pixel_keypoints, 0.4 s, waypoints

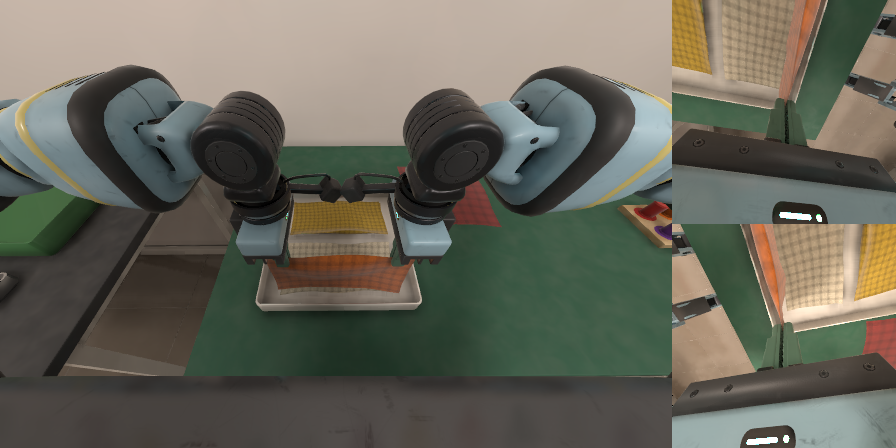R 103 55 370, 0 64 77, -1 -77 64, 2. L -89 57 373, 0 65 76, 0 76 -65, 2. Base. Head 0 52. Camera 481, 0 -62 -79

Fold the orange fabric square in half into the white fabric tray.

R574477606558561561555543571 L436476606448561561451543571
